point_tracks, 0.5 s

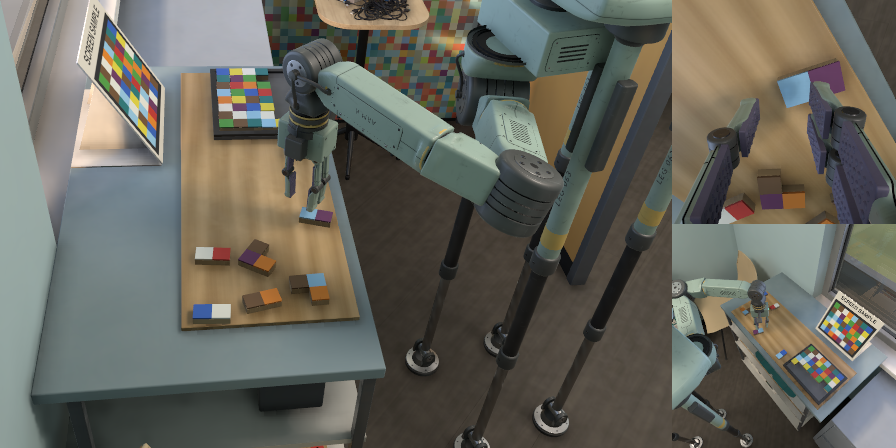R -57 -56 1275, -9 74 66, 88 37 -30, 38. Base. Camera 879, 9 -74 -66
0: (306.5, 133.7, 1.195)
1: (287.7, 184.8, 1.284)
2: (316.7, 196.8, 1.266)
base: (0.000, 0.000, 0.000)

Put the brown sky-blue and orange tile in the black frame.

0: (320.3, 187.4, 1.097)
1: (296.9, 244.7, 1.175)
2: (333.1, 247.1, 1.178)
